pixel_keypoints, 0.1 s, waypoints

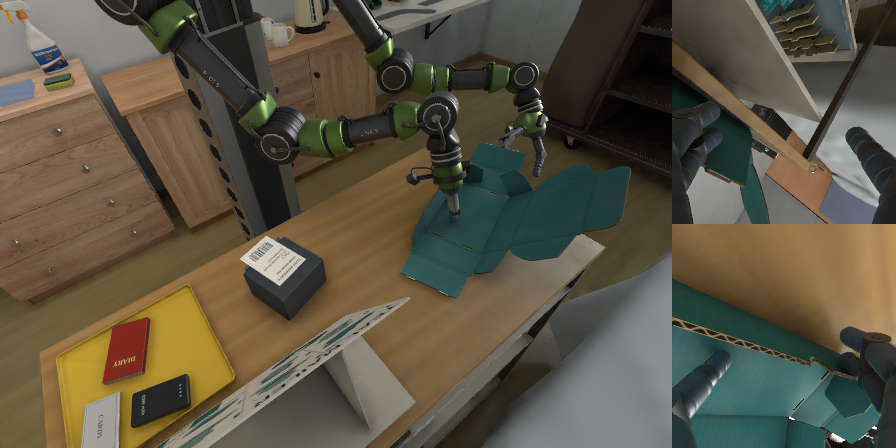R 267 -64 828, 27 39 88, -13 -89 43, 90, tips 0 -54 145, 12 54 147, -12 54 147. L 506 -167 948, -31 95 -7, 92 32 24, 104, tips 0 61 145, 12 -60 147, -12 -60 147. Base. Camera 1430, -8 -69 -72

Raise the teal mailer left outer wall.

R608429515611492522601437511t500502502i500501500m500499500 L702338444707414438668380437t500500501i500500500m500500500 B500501500
